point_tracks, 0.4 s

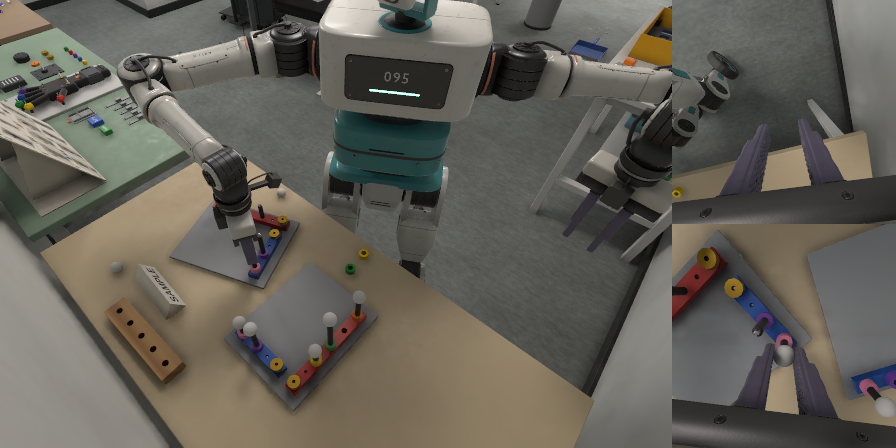R -197 67 863, 0 63 77, 35 73 -59, 25. L 476 25 726, 0 63 77, 66 58 -47, 37. Base. Camera 804, 0 -63 -77
0: (239.2, 218.8, 0.770)
1: (247.3, 244.8, 0.876)
2: (251.5, 260.0, 0.849)
10: (617.5, 192.8, 0.633)
11: (595.9, 244.9, 0.712)
12: (567.0, 227.2, 0.740)
base: (0.000, 0.000, 0.000)

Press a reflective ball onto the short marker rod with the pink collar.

0: (240.1, 222.1, 0.778)
1: (249.2, 251.7, 0.877)
2: (251.0, 258.4, 0.865)
10: (617.4, 192.9, 0.633)
11: (595.9, 245.0, 0.713)
12: (567.0, 227.3, 0.740)
